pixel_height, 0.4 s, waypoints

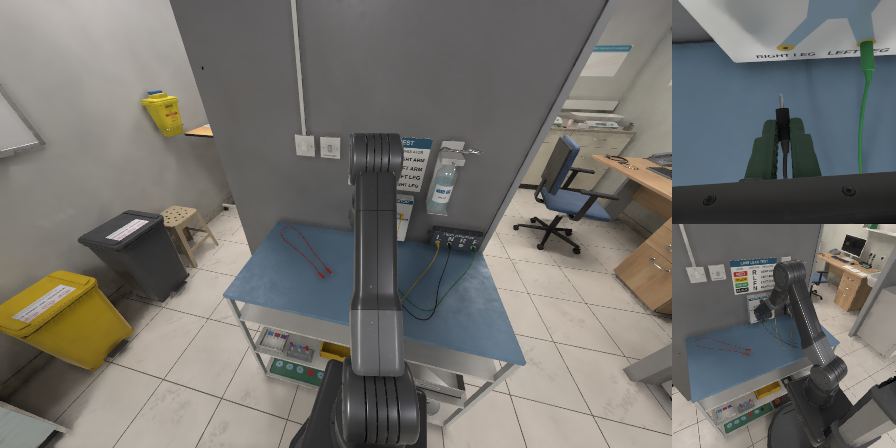R 163 647 760, 9 89 44, 98 0 -19, 10. Base. Camera 737, 0 60 80, 100 0 0

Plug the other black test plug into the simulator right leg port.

R373234070502505500490
